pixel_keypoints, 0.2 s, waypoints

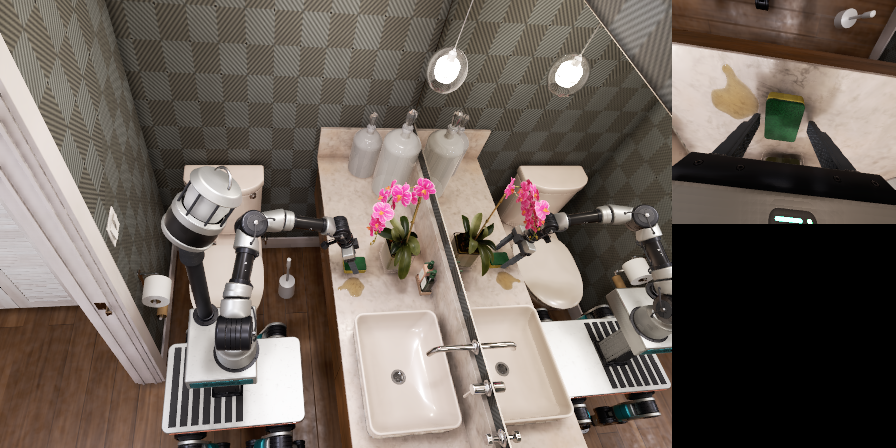R 77 161 2009, 23 54 81, -10 -82 57, 87. Camera 1745, 13 -58 -81

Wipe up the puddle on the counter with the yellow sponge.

R512537506520573506516541506
